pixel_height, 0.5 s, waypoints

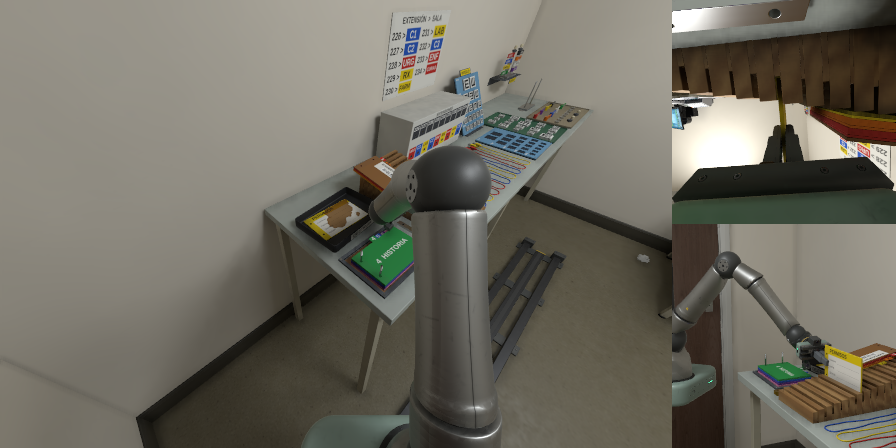R 283 478 689, 70 21 69, -70 -1 71, 5. Base. Head 0 42. Camera 588, 0 67 74, 100 0 0

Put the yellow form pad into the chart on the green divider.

R423183143500500499496 B500500500
